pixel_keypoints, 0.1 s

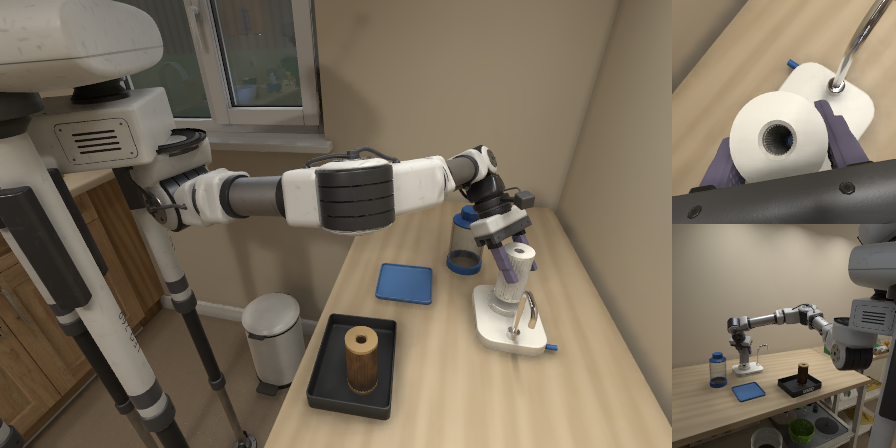R 360 91 657, 38 93 -5, -84 32 -44, 52. Base. Camera 555, -6 -86 -50

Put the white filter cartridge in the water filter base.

R656491507690566503672583512 B500500500
